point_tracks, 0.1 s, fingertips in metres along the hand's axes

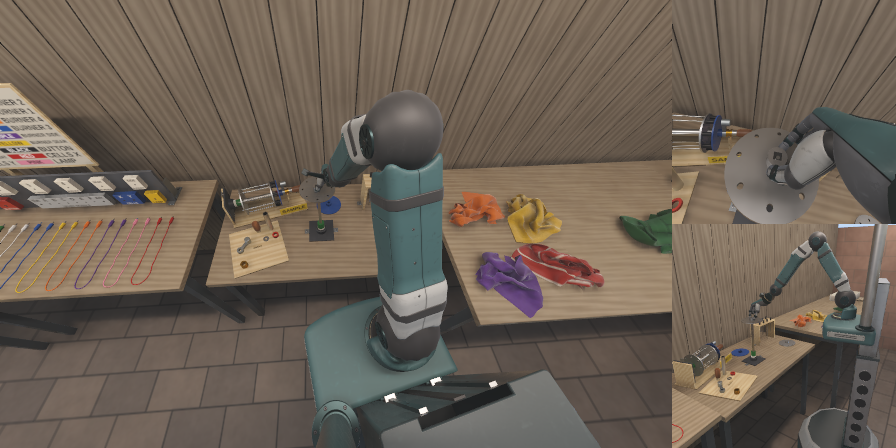R -69 -146 855, -42 45 79, 21 -80 56, 14, tips 15 27 124, 15 67 125, 6 45 63. Camera 926, 0 -58 -82
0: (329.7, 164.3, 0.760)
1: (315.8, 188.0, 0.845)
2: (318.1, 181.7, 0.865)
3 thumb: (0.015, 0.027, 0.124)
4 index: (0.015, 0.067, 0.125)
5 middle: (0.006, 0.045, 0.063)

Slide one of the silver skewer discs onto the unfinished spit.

0: (330.1, 169.4, 0.778)
1: (316.9, 190.7, 0.867)
2: (318.2, 187.1, 0.878)
3 thumb: (0.016, 0.035, 0.122)
4 index: (0.016, 0.058, 0.123)
